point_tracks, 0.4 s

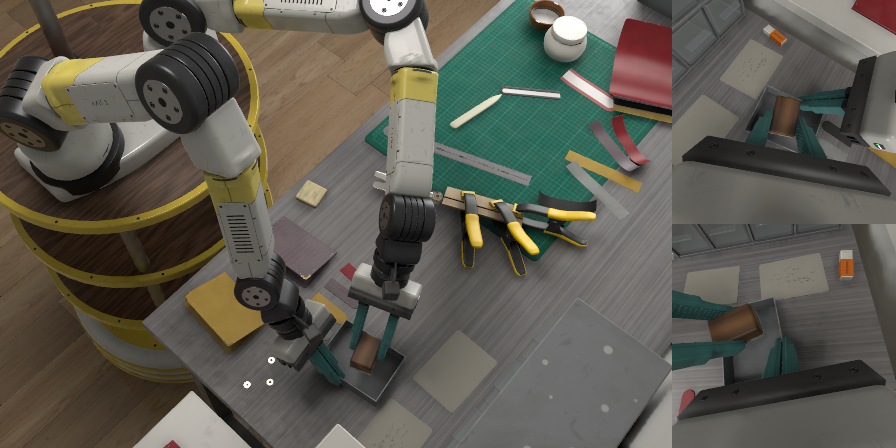R -2 268 1324, 45 69 56, -57 71 -42, 1. L 57 213 1303, -21 85 48, -92 -34 20, 39. Camera 1301, 0 -51 -86
0: (301.8, 333.1, 1.256)
1: (337.3, 369.6, 1.329)
2: (330.7, 378.9, 1.320)
10: (384.3, 289.4, 1.245)
11: (352.1, 339.0, 1.308)
12: (383.6, 351.5, 1.297)

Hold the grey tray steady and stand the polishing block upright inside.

0: (302.0, 333.1, 1.257)
1: (337.3, 369.8, 1.329)
2: (330.9, 378.8, 1.321)
10: (385.1, 298.4, 1.276)
11: (363.6, 350.5, 1.335)
12: (374.1, 354.7, 1.331)
